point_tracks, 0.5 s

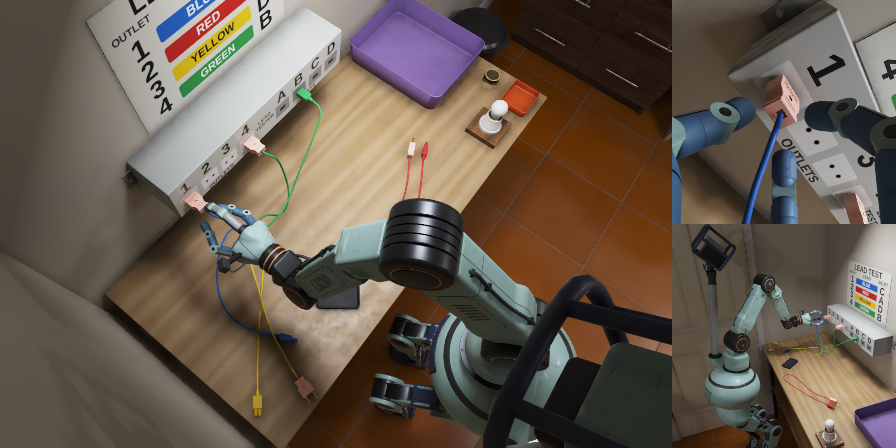R -254 -20 1011, -79 -54 28, 52 -84 -15, 37, tips 0 -30 147, 21 12 146, -22 13 146. Base. Camera 1978, 4 -39 -92
0: (256.0, 245.7, 0.977)
1: (206.5, 225.0, 1.015)
2: (219.7, 202.1, 1.007)
3: (0.000, -0.030, 0.147)
4: (0.021, 0.012, 0.146)
5: (-0.022, 0.013, 0.146)
base: (0.000, 0.000, 0.000)

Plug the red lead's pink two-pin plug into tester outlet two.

0: (282.7, 242.6, 0.935)
1: (235.7, 221.0, 0.990)
2: (250.8, 198.0, 0.984)
3: (0.000, -0.027, 0.147)
4: (0.023, 0.013, 0.146)
5: (-0.023, 0.014, 0.146)
